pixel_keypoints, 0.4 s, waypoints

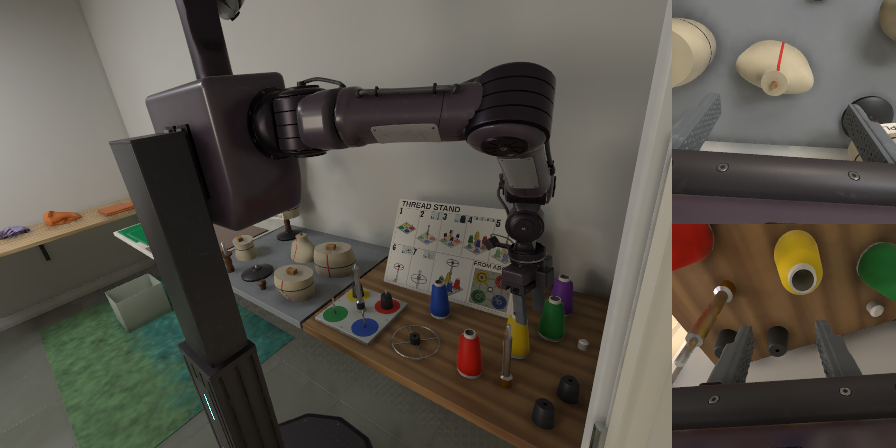R 424 193 714, 20 94 27, 84 -31 45, 54. L -220 -114 1337, 14 92 36, -72 -16 67, 110. Base. Camera 645, -14 -92 -37

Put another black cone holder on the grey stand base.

R727606405718700404740674404 L440414500 B500500500
